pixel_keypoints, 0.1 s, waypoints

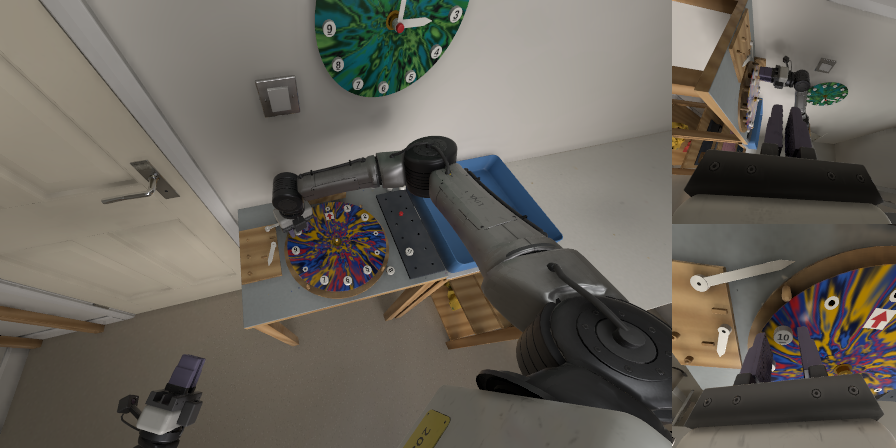R -118 11 739, 0 51 86, 85 -45 27, 34. L -296 285 499, 21 -85 48, 0 -49 -87, 8. Base. Head -43 59. Camera 692, 0 -51 -86

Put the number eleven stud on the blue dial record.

R477463439473506447488493448 L325816501351705495360705506 B500500500 E496498
